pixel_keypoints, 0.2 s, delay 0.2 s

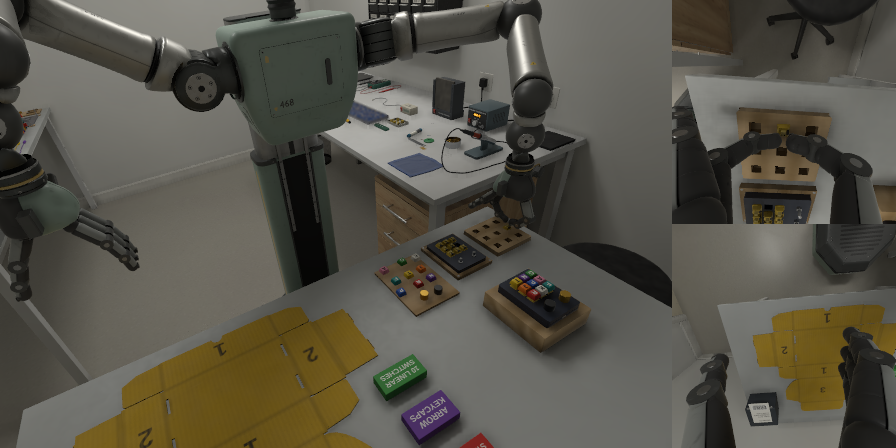R -392 72 570, 10 82 56, 88 -34 33, 126, tips 0 -75 145, 23 74 147, 0 74 147, -23 74 147. L 434 -2 943, 10 82 56, 46 46 -76, 4, tips 0 11 129, 23 -100 131, 0 -10 131, -23 -103 129. Base. Camera 603, -10 -82 -56

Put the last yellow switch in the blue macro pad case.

R200469500 L678438503675504500664495506t500499500i500497497m500500500r500500500 B500500500
